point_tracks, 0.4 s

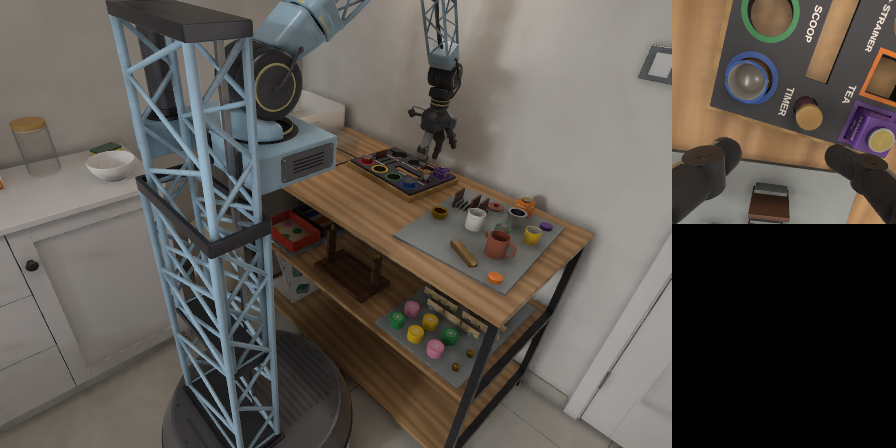R 323 -230 1423, -4 83 56, 60 -43 67, 66, tips 0 -46 176, 30 125 157, 0 43 178, -30 124 157. Base. Camera 1499, 5 -83 -55
0: (435.0, 122.7, 1.356)
1: (423.2, 160.3, 1.395)
2: (434.4, 152.4, 1.452)
3: (0.000, -0.046, 0.176)
4: (0.030, 0.125, 0.157)
5: (0.000, 0.043, 0.178)
6: (-0.030, 0.124, 0.157)
base: (0.000, 0.000, 0.000)

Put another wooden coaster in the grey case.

0: (466.0, 137.0, 1.302)
1: (451.5, 175.2, 1.342)
2: (463.8, 167.2, 1.397)
3: (0.000, -0.046, 0.175)
